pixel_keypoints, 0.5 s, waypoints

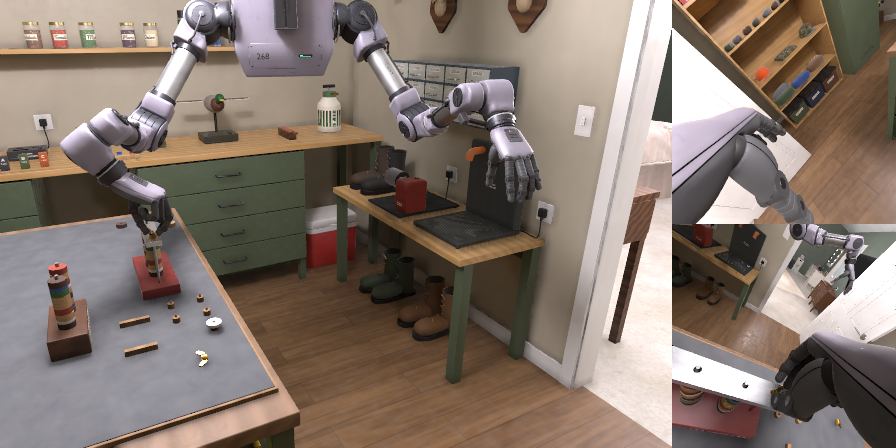R -415 10 1114, 0 93 36, 98 -8 20, 14, tips 15 32 124, 22 61 125, 5 60 125, -11 40 66, -27 38 60. L 381 -81 1129, 0 93 36, -21 -35 91, 96, tips 15 12 123, 26 -105 124, 5 -106 125, -16 -106 122, -40 -102 103. Base. Camera 584, 0 -93 -36

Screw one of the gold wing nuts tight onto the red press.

R312431499315505508323508491t500500500i500493500m500498500r500500499l500500499 L670368500651436500677457500 B500500500
